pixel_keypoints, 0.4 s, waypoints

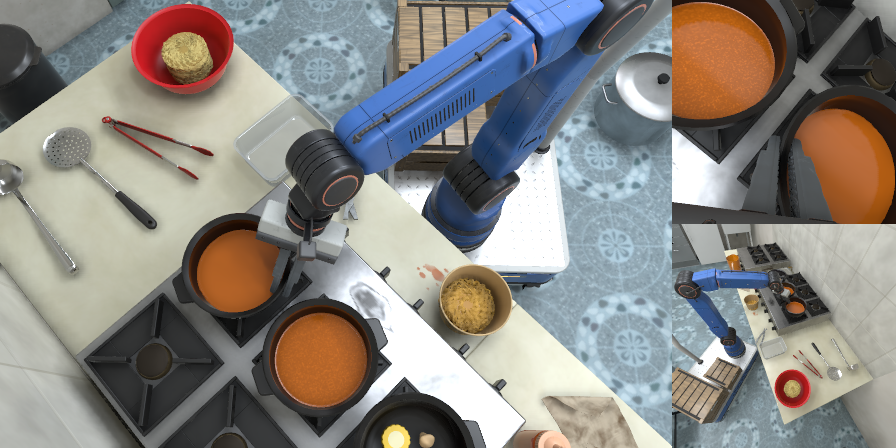R -94 107 947, -29 66 69, -94 -32 -8, 11. Camera 1832, 0 -35 -94

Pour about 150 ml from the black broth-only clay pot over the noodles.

R465518476449588478438581477
